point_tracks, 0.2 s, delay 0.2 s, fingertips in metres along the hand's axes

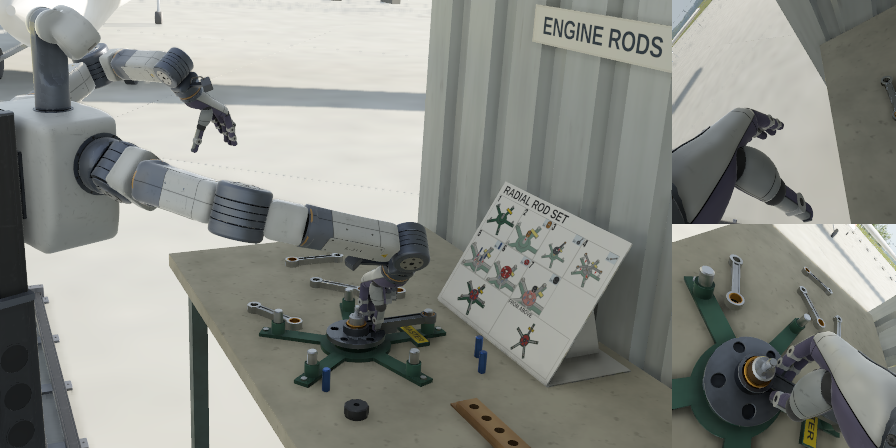R 73 193 1783, -6 94 33, -33 -32 88, 16, tips 14 31 124, 25 61 126, 5 62 125, -10 43 56, -22 42 51. L -299 -195 2206, -3 95 32, -70 20 -68, 96, tips 15 12 123, 21 -106 124, 4 -106 125, -13 -107 122, -28 -104 102. Base. Camera 796, 3 -95 -32
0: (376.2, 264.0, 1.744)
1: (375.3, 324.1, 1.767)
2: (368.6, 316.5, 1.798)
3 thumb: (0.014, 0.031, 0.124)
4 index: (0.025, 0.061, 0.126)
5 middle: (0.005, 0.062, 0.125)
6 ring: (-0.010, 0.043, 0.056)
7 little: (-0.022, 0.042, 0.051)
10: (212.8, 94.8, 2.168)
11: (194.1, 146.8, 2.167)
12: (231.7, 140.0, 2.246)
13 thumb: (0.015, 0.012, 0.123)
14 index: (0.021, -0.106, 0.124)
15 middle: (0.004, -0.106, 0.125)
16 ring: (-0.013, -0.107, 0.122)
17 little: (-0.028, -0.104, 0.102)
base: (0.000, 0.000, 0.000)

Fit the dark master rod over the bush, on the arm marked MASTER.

0: (375.8, 263.0, 1.743)
1: (375.5, 323.9, 1.763)
2: (367.6, 314.9, 1.801)
3 thumb: (0.014, 0.026, 0.125)
4 index: (0.025, 0.066, 0.127)
5 middle: (0.005, 0.067, 0.126)
6 ring: (-0.011, 0.043, 0.055)
10: (212.3, 94.6, 2.168)
11: (193.7, 146.7, 2.167)
12: (231.3, 139.9, 2.246)
